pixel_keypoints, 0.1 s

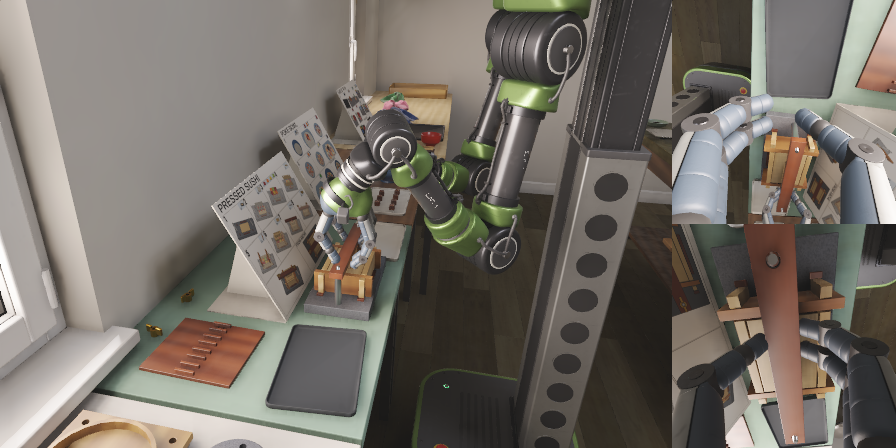R 44 31 1202, 2 92 39, 97 7 -23, 24, tips 0 -22 144, 12 19 146, -12 20 146. L 18 60 887, 0 91 42, -98 -8 17, 20, tips 0 19 145, 12 -18 146, -12 -18 147. Base. Camera 1428, 0 -91 -41

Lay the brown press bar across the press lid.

R516450501511517500522519503t500520492i500483494m500482493 L510456500496546501520549499t500500500i500500500m500501500 B500500500
